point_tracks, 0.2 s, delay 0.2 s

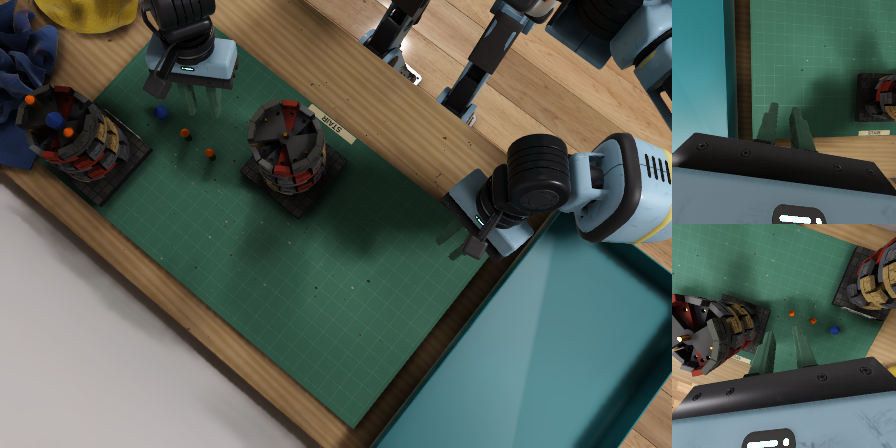R -195 -172 950, -3 49 87, -99 -13 4, 25. L 166 30 926, -33 42 84, -63 -77 14, 18. Base. Camera 1080, -1 -18 -98
0: (189.2, 46.6, 0.845)
1: (217.7, 107.8, 0.949)
2: (187.5, 103.9, 0.950)
10: (495.9, 206.4, 0.825)
11: (441.9, 233.5, 0.929)
12: (459.2, 253.9, 0.924)
base: (0.000, 0.000, 0.000)

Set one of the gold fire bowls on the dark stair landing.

0: (169.0, 61.2, 0.922)
1: (199.7, 111.2, 1.030)
2: (169.5, 106.8, 1.032)
10: (495.8, 206.4, 0.826)
11: (441.8, 233.6, 0.929)
12: (459.2, 254.0, 0.924)
